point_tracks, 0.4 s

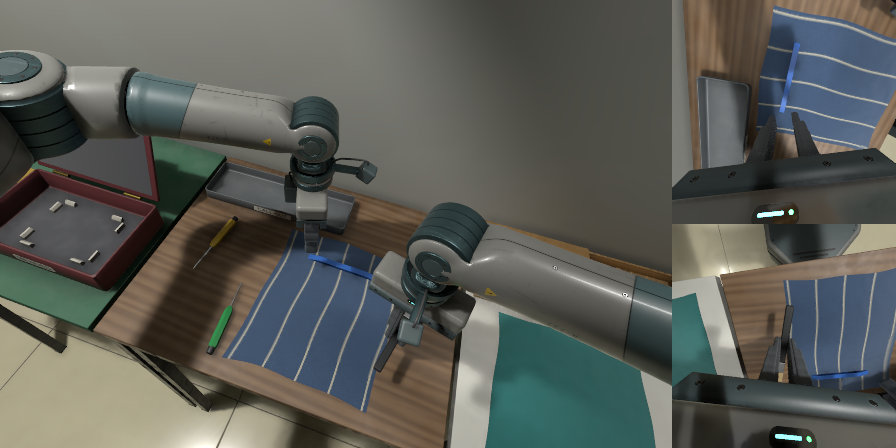R 103 181 583, -7 62 78, -83 -48 30, 13. L -48 29 689, -6 61 79, 2 79 -61, 29. Base. Camera 639, 7 -61 -79
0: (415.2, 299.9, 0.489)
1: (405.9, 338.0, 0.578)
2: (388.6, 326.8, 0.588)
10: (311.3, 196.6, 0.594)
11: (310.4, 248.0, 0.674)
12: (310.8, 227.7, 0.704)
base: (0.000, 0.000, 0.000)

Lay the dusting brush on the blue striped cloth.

0: (384.6, 254.7, 0.532)
1: (375.3, 296.1, 0.620)
2: (370.2, 286.6, 0.631)
10: (256.1, 182.7, 0.604)
11: (268.7, 235.2, 0.685)
12: (256.4, 216.0, 0.712)
